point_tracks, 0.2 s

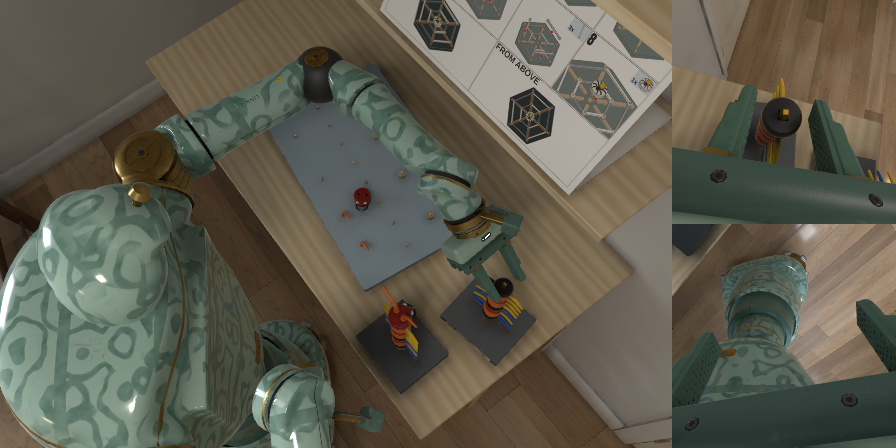R -24 283 860, 11 39 92, 10 91 -40, 110. L 273 96 957, 52 77 38, -77 61 -17, 43. Base. Camera 1187, -11 -38 -92
0: (305.3, 411.2, 0.750)
1: (314.4, 373.6, 0.885)
2: (322.5, 467.5, 0.834)
10: (472.1, 225.7, 0.912)
11: (490.3, 295.1, 0.951)
12: (518.7, 270.4, 0.962)
base: (0.000, 0.000, 0.000)

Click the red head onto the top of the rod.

10: (472.0, 226.2, 0.911)
11: (490.2, 295.6, 0.951)
12: (518.6, 270.8, 0.962)
